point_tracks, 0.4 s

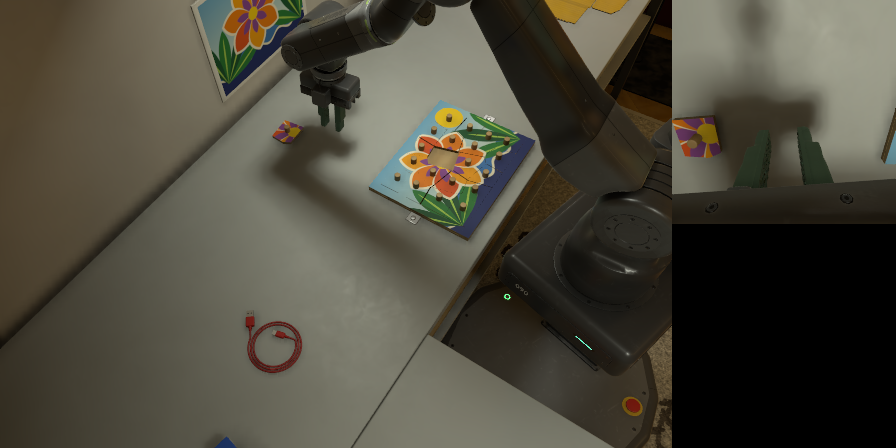R -8 -212 1187, 4 60 80, 87 38 -33, 24. Base. Camera 937, -8 -55 -83
0: (328.3, 74.4, 1.091)
1: (322.3, 117.6, 1.194)
2: (340.6, 124.3, 1.180)
base: (0.000, 0.000, 0.000)

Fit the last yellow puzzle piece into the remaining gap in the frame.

0: (281.3, 70.9, 1.113)
1: (279.8, 114.0, 1.216)
2: (299.9, 115.3, 1.209)
